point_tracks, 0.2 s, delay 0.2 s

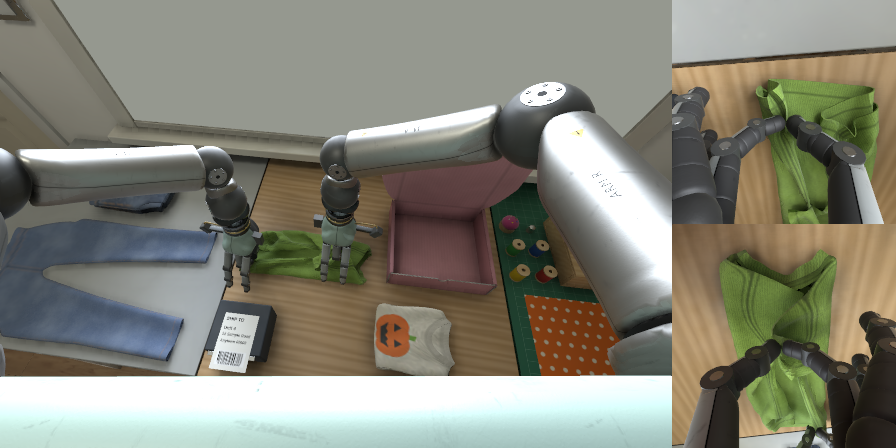R 7 67 772, -1 58 82, -16 81 -57, 0, tips 0 -12 144, 23 77 145, 0 5 143, -23 78 145. L -219 90 788, -2 58 81, 28 -78 56, 0, tips 0 11 145, 23 -77 146, 0 -6 145, -23 -77 145. Base. Head 0 57. Camera 751, 0 -54 -84
0: (338.5, 222.2, 0.674)
1: (338.2, 246.1, 0.778)
2: (337.0, 252.9, 0.766)
3: (0.000, -0.012, 0.144)
4: (0.023, 0.077, 0.145)
5: (0.000, 0.005, 0.143)
6: (-0.023, 0.078, 0.145)
10: (239.4, 231.8, 0.690)
11: (252.1, 254.5, 0.794)
12: (248.7, 261.0, 0.782)
13: (0.000, 0.011, 0.145)
14: (0.023, -0.077, 0.146)
15: (0.000, -0.006, 0.145)
16: (-0.023, -0.077, 0.145)
base: (0.000, 0.000, 0.000)
head: (-0.001, 0.999)

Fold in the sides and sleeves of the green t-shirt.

0: (338.8, 223.7, 0.695)
1: (338.4, 246.7, 0.799)
2: (337.2, 253.3, 0.787)
3: (0.000, 0.001, 0.137)
5: (0.000, -0.013, 0.134)
10: (241.7, 231.1, 0.704)
11: (253.6, 253.6, 0.806)
12: (250.9, 260.1, 0.795)
13: (0.000, 0.005, 0.142)
14: (0.023, -0.077, 0.145)
15: (0.000, 0.000, 0.142)
